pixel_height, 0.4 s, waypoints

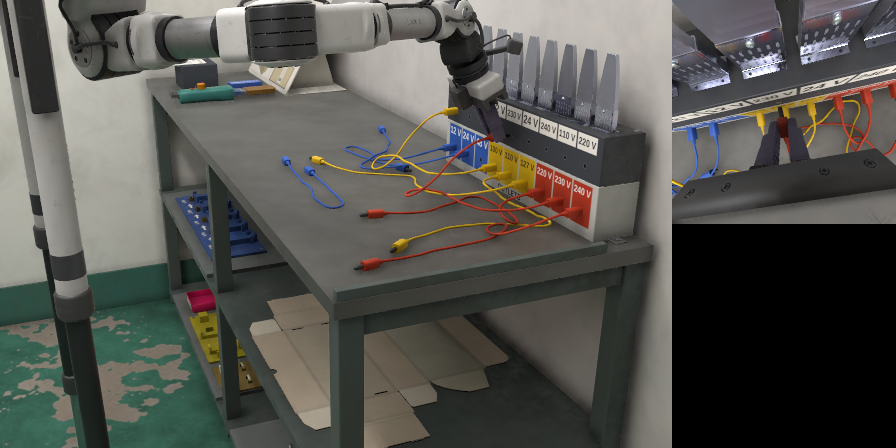R 279 365 1385, 41 90 16, 35 0 -94, 13. Base. Camera 489, 0 36 93, 100 1 0

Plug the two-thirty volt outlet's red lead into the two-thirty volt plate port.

R499131124500499500488
